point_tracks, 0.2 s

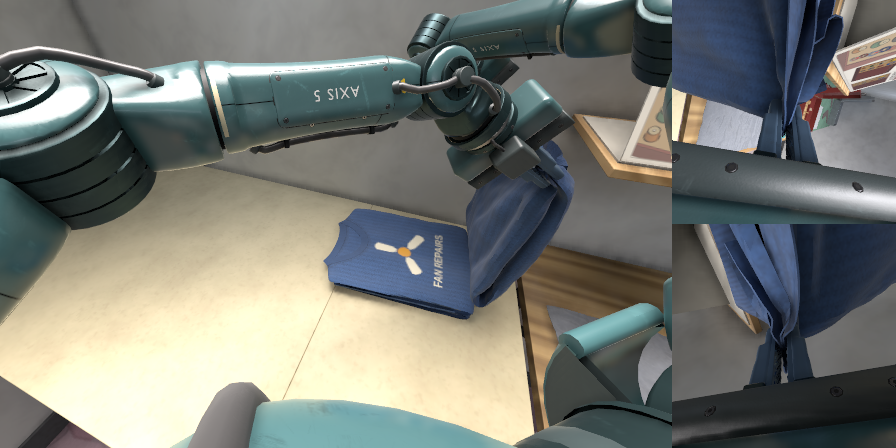R 331 -205 511, 84 44 32, -53 53 66, 8. L 272 -65 351, 85 34 41, 53 -52 -67, 6. Base. Head -18 42. Camera 1319, 0 -74 -67
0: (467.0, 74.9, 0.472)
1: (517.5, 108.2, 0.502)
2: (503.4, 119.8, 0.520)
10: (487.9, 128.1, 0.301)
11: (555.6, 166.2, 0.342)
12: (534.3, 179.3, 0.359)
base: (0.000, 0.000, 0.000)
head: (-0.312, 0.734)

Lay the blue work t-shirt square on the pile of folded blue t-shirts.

0: (463.2, 87.5, 0.486)
1: (511.9, 119.6, 0.516)
2: (500.0, 129.4, 0.532)
10: (481.4, 144.3, 0.314)
11: (546.7, 179.5, 0.355)
12: (528.3, 190.6, 0.371)
